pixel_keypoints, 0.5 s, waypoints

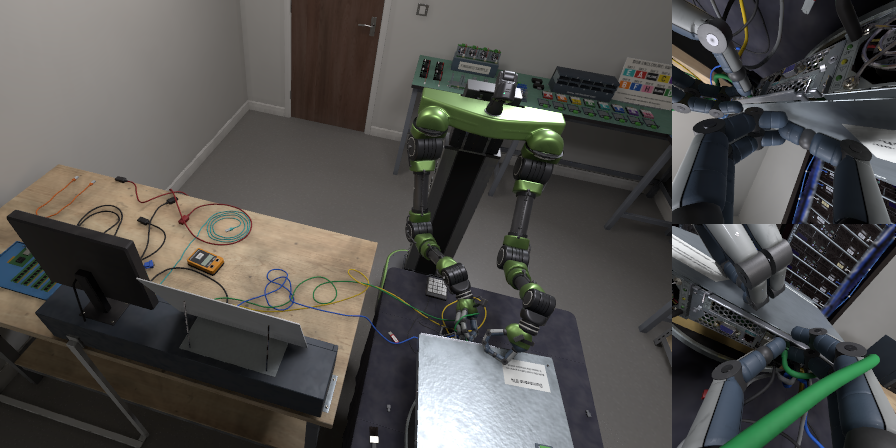R 454 391 1332, -19 74 -65, -75 -53 -39, 3, tips 0 -7 144, 12 16 146, -12 9 144. L 492 421 1284, -82 49 30, 39 86 -34, 0, tips 0 4 129, 12 -5 127, -12 -4 131. Base. Camera 2107, 8 -70 -70

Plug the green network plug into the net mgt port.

R629622501631668499629666502t500519490i500500500m500481491 L679668506646694507644686506t500500500i500501503m500500499 B500500500
